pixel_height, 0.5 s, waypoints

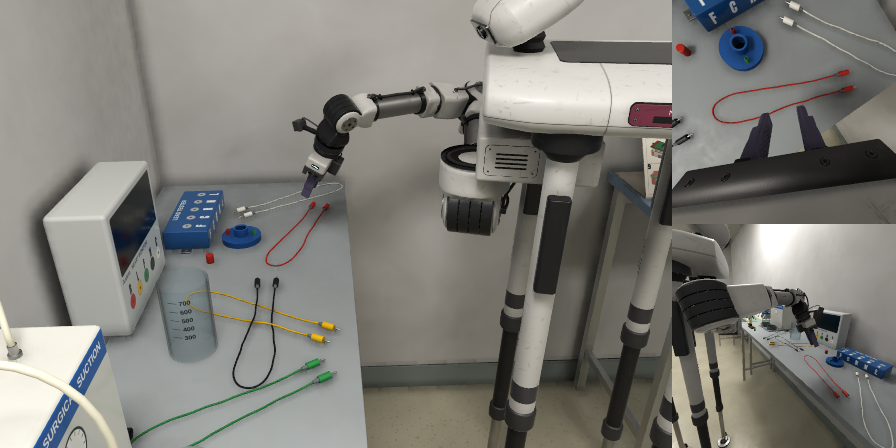R -76 544 1276, -36 88 31, 34 -18 92, 34. Base. Camera 688, -1 45 89, 100 2 0

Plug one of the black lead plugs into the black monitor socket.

R269232085505565527500 B500500500
